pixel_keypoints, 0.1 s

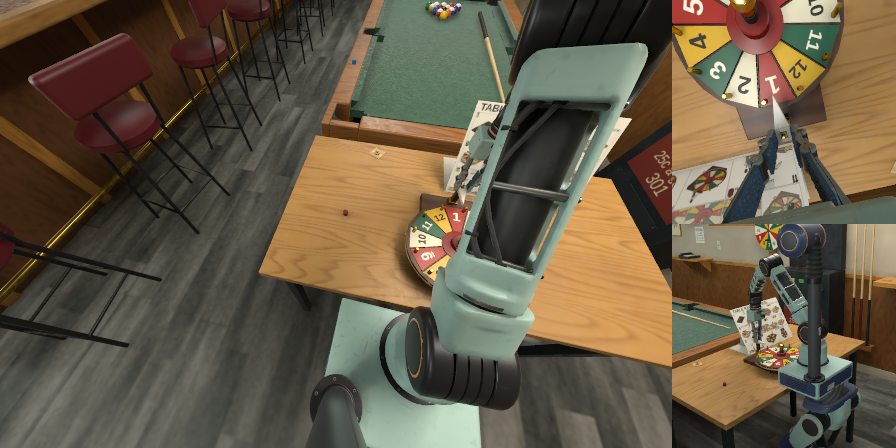R 401 -123 699, 0 52 85, -98 -19 11, 23. Base. Camera 660, 0 -52 -86

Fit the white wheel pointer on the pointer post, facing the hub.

R648395501632441502621439499 B500500500
